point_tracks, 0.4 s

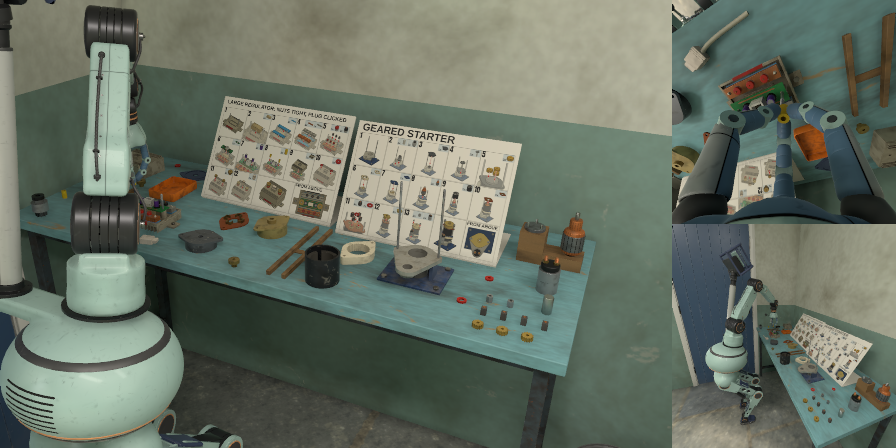R -537 -124 1745, -2 90 44, -20 -43 88, 9, tips 0 -13 146, 11 6 146, -10 6 146. Base. Camera 783, 1 -90 -44
0: (126.5, 132.4, 1.693)
1: (131.4, 178.0, 1.733)
2: (132.2, 174.0, 1.758)
3: (0.000, -0.013, 0.146)
4: (0.011, 0.006, 0.146)
5: (-0.010, 0.006, 0.146)
base: (0.000, 0.000, 0.000)

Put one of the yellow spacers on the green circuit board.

0: (127.0, 134.0, 1.694)
1: (132.3, 178.9, 1.738)
2: (132.8, 176.1, 1.755)
3: (0.000, -0.005, 0.142)
4: (0.003, 0.000, 0.141)
5: (-0.001, 0.000, 0.141)
